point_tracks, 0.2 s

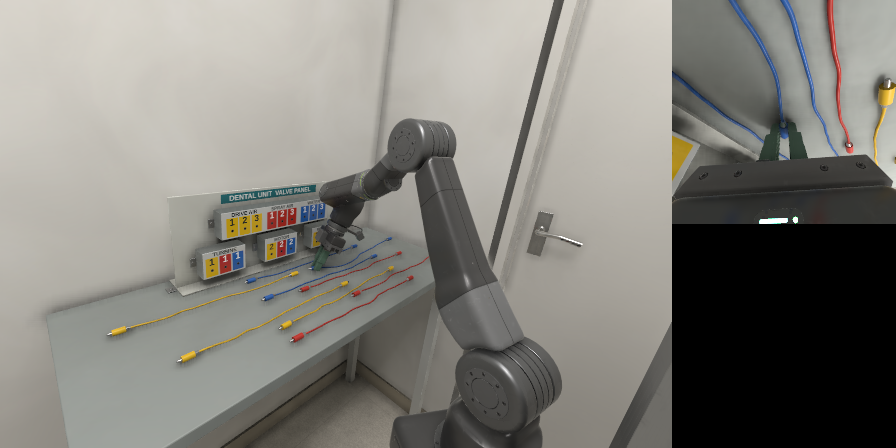R -61 132 968, -46 88 13, 37 32 -87, 12. Base. Camera 1298, 8 -95 -31
0: (333.0, 231.5, 0.953)
1: (314.2, 262.4, 0.982)
2: (317.3, 266.8, 0.954)
base: (0.000, 0.000, 0.000)

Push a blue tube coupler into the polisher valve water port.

0: (333.5, 230.9, 0.952)
1: (315.2, 262.6, 0.976)
2: (317.2, 265.4, 0.959)
